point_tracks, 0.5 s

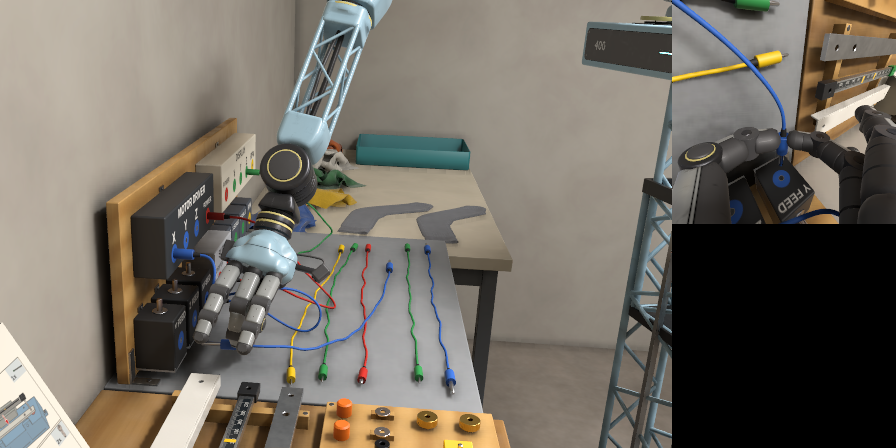R -144 179 1024, -25 92 -30, -5 -32 -94, 6, tips 0 -16 158, 30 95 176, 0 13 160, -30 94 176. Base. Camera 529, 4 -95 -30
0: (260.0, 268.2, 1.060)
1: (238.2, 346.5, 1.036)
2: (234.9, 343.7, 1.011)
3: (0.000, -0.016, 0.158)
4: (0.030, 0.095, 0.176)
5: (0.000, 0.013, 0.160)
6: (-0.030, 0.094, 0.176)
base: (0.000, 0.000, 0.000)

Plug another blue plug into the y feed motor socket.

0: (244.9, 267.5, 1.060)
1: (221.5, 345.3, 1.034)
2: (218.8, 343.1, 1.015)
3: (0.000, 0.007, 0.141)
4: (0.030, 0.096, 0.176)
5: (0.000, -0.023, 0.132)
